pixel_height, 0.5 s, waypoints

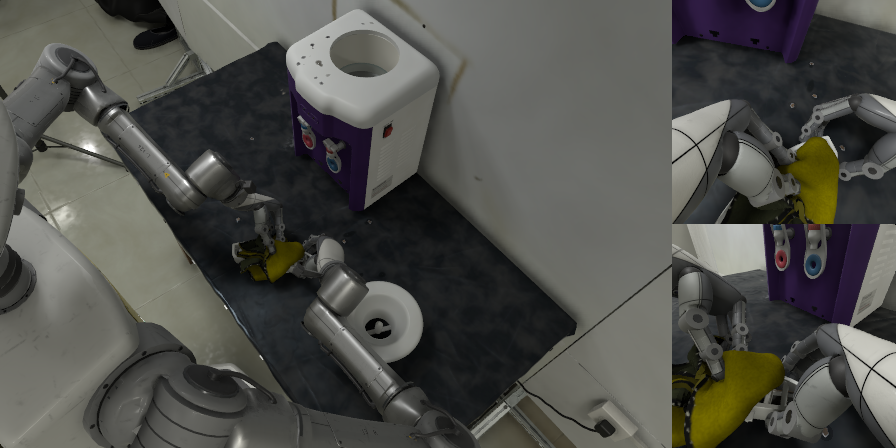R -64 1059 547, -54 82 18, 31 0 95, 40, tips 14 21 134, 25 79 136, 7 76 135, -11 72 131. L -124 1032 574, 27 69 -67, -51 -50 -71, 5, tips 15 -32 136, 26 -52 135, 9 -55 137, -11 -43 127. Base. Camera 1088, 1 85 52, 100 -1 0

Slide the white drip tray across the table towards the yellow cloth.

R302260029500500500485t502520496i499489498m500494498r500497499 L256243052500500499495t506458482i493519490m496514492r500495502 B500500500
